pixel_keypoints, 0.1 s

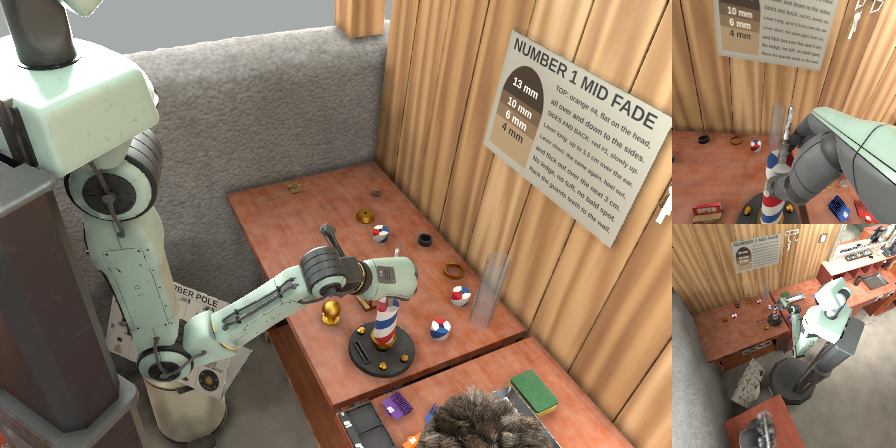R 121 128 1173, 10 35 93, 99 -14 -5, 26, tips 21 25 149, 20 85 150, 8 54 76, -13 52 67. Base. Camera 1836, 5 -77 -64

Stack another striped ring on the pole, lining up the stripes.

R554573509547597508561594509t501511498i502489498m500500500r500500500 B500500500
